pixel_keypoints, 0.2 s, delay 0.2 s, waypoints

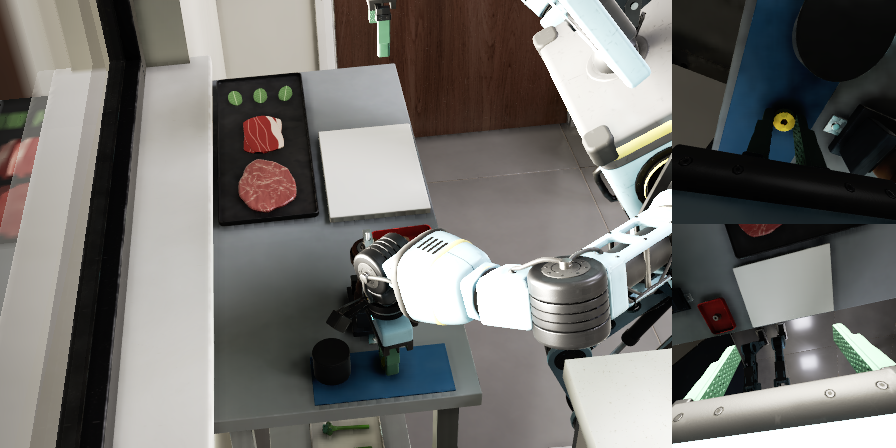R 76 -338 1811, 4 77 64, -10 -64 76, 110. L 83 215 1624, 5 76 65, -26 -62 74, 24. Camera 1235, -5 -76 -65

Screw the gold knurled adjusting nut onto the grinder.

R540130499547242500537187500 L550603490549678485552691496
